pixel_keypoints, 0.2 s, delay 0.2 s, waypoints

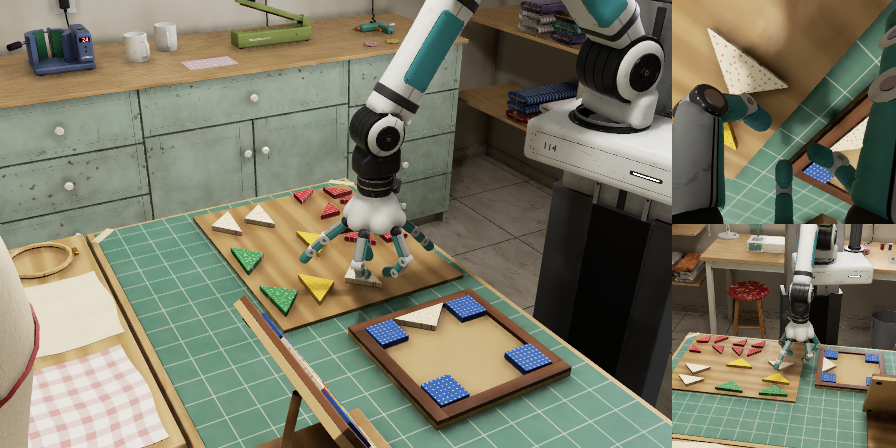R 63 77 1261, 0 89 46, 20 45 -87, 47, tips 0 -31 132, 112 -36 130, 18 25 133, -18 25 133, -112 -36 129. Base. Camera 727, 1 -88 -47

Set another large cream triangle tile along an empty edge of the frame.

R482441559487516557477544557t500500500i500500500m500500500r500500500l500500501 B501500500
